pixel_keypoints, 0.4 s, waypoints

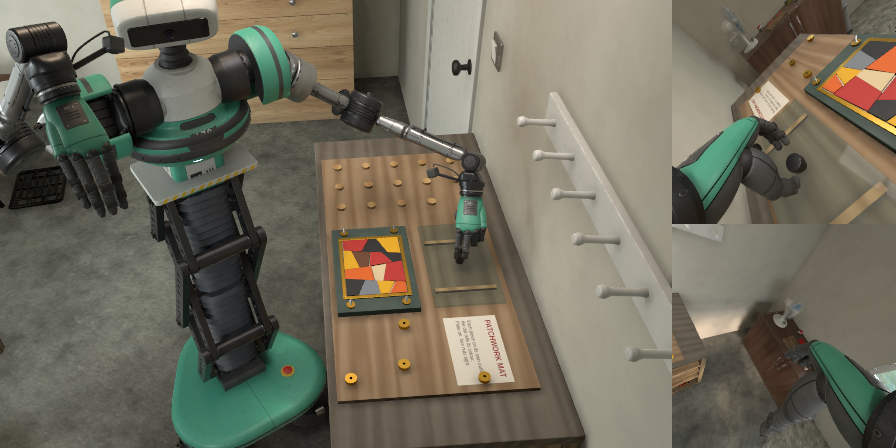R -351 -62 1041, 3 75 66, 54 54 -64, 96, tips 15 -12 123, 21 106 124, 4 106 125, -13 107 122, -28 104 102. L 327 56 1785, 3 74 67, 13 -66 74, 49, tips 15 -14 124, 23 -78 126, 6 -78 125, -10 -41 66, -22 -39 60. Base. Camera 1319, -4 -75 -66

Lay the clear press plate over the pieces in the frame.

R249338501259410501283467501 L627481501623520500623544503t500497500i500502500m500502500r500500500l500500500 B500500500
